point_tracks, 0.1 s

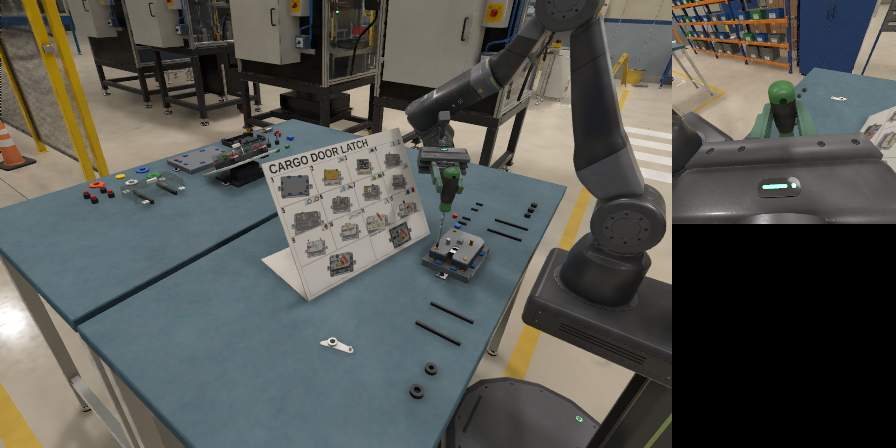R 246 -81 812, -5 70 -71, -100 -5 3, 32. Base. Camera 553, 2 -86 -52
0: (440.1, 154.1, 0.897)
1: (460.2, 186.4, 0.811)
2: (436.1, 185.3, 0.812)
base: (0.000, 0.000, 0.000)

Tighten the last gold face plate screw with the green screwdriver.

0: (444.9, 155.4, 0.896)
1: (452.4, 187.7, 0.812)
2: (443.0, 186.9, 0.814)
